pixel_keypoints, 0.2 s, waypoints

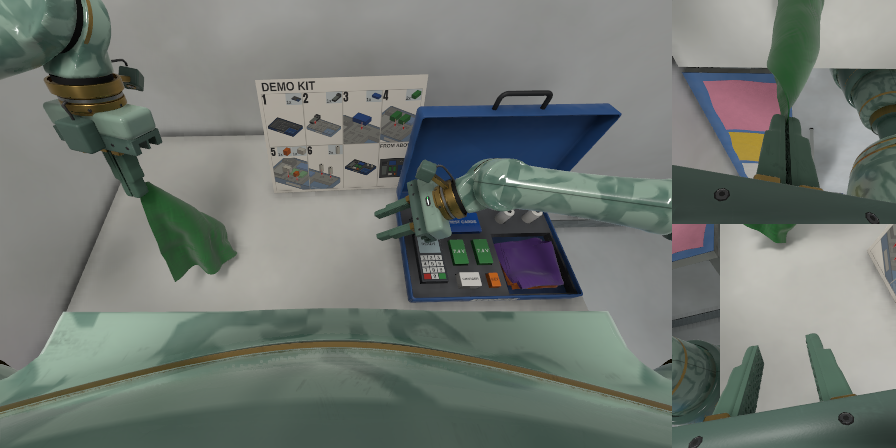R 95 1 535, -75 31 58, -2 -89 45, 39. L -307 -56 404, -10 75 65, 97 22 -10, 1. Base. Head 0 63. Camera 673, 0 -45 -89

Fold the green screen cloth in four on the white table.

R604468502548519500545480500 L277313471313441477305436479 B500500501 E498498
